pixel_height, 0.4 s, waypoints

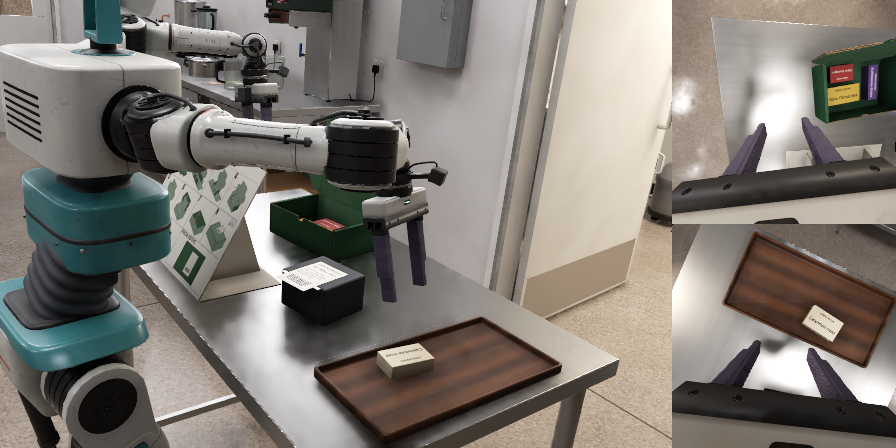R 152 472 995, 19 97 -15, -65 1 -76, 82. L -176 390 1608, 9 99 -10, 67 -14 -73, 62. Base. Camera 573, 2 34 94, 100 -7 0

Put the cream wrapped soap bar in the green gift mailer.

R409316099503548503500 L258147183500500500500 B500500500
